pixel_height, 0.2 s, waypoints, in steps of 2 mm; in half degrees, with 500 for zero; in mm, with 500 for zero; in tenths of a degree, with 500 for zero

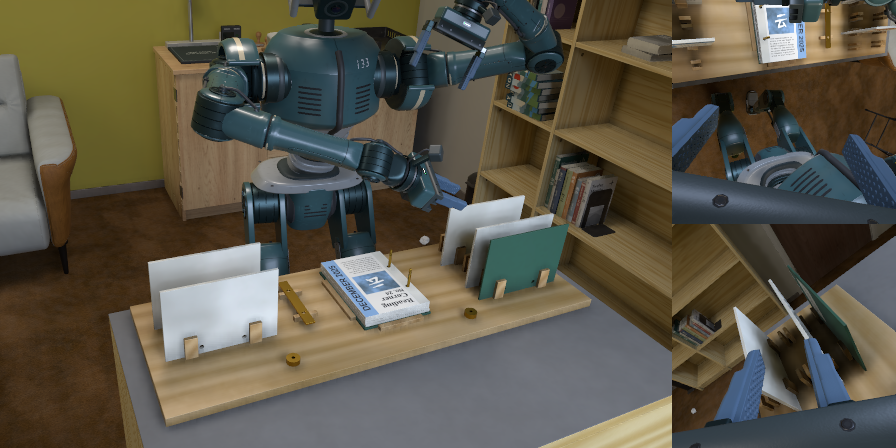R 277 544 1140, 85 44 30, 17 31 -93, 36. L 239 341 1311, -35 90 -24, -92 -38 -9, 110. Base. Camera 1609, 3 48 88, 100 -6 0

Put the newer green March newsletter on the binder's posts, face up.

R465199529486489504500 L438072634
